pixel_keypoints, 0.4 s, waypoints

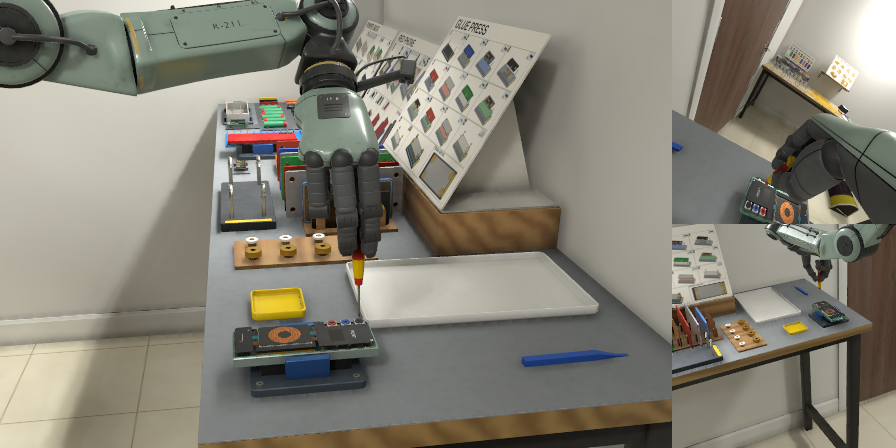R 22 15 742, 6 97 22, 3 22 -98, 1, tips 21 45 148, 32 66 151, 8 62 150, -13 51 69. Base. Camera 425, 0 -94 -35

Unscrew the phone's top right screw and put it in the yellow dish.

R542366477540531479537540473t501505498i498495498m500500500r500500500 B500500500
